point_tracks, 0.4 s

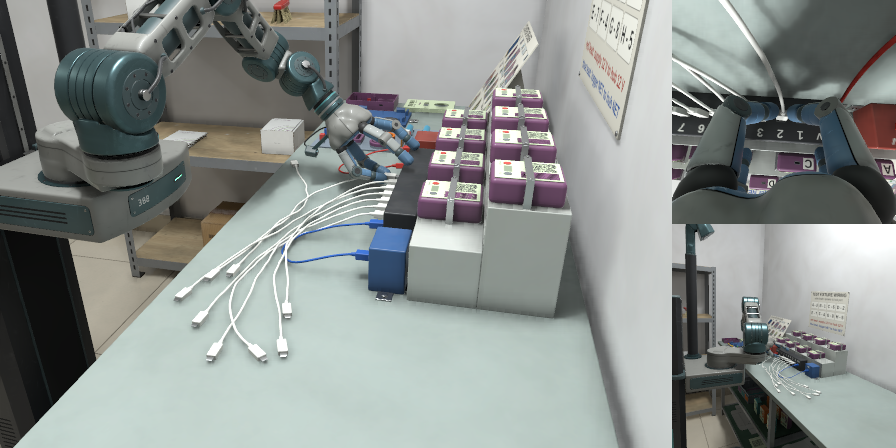R 106 -112 1201, 69 72 10, 66 -68 34, 86, tips 0 -22 157, 19 0 156, 0 82 158, -86 0 158. Base. Camera 1276, -1 -90 -44
0: (346.5, 125.1, 1.189)
1: (370.3, 185.1, 1.184)
2: (402.5, 151.8, 1.219)
3: (0.000, -0.022, 0.157)
4: (0.019, 0.000, 0.156)
5: (0.000, 0.082, 0.158)
6: (-0.086, 0.000, 0.158)
base: (0.000, 0.000, 0.000)

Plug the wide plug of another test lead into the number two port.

0: (349.2, 125.2, 1.187)
1: (375.5, 182.7, 1.185)
2: (403.0, 154.3, 1.215)
3: (0.000, -0.009, 0.151)
4: (0.002, 0.000, 0.147)
5: (0.000, 0.083, 0.157)
6: (-0.087, 0.000, 0.158)
base: (0.000, 0.000, -0.001)
